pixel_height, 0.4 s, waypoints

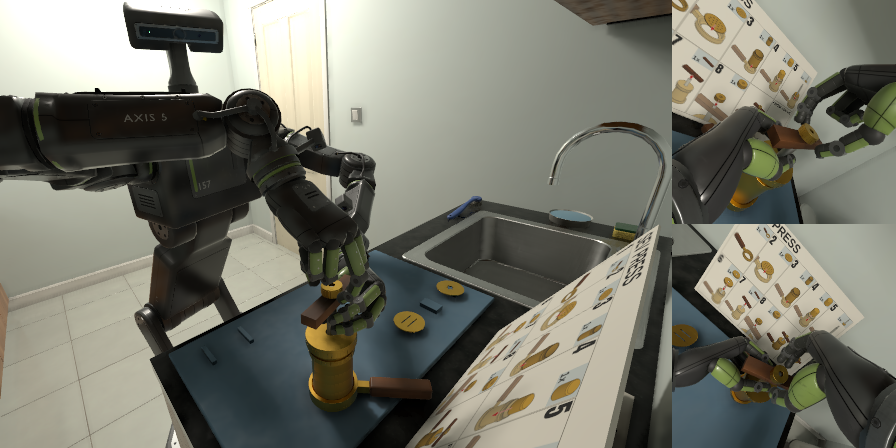R -13 222 345, -1 100 0, 80 1 -59, 37, tips 15 20 124, 24 73 125, 7 73 126, -10 41 63, -22 39 58. L -12 278 342, -58 15 -80, -81 1 59, 5, tips 15 -35 124, 24 -54 125, 7 -55 125, -11 -43 56, -22 -41 51. Base. Camera 420, -1 37 93, 100 3 0

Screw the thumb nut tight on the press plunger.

R330282200500433499501t500499500i500500500m500500500r500500502l500500501 L331319142500500501495t500482493i499505498m499511494r500500500l501500500 B500500500
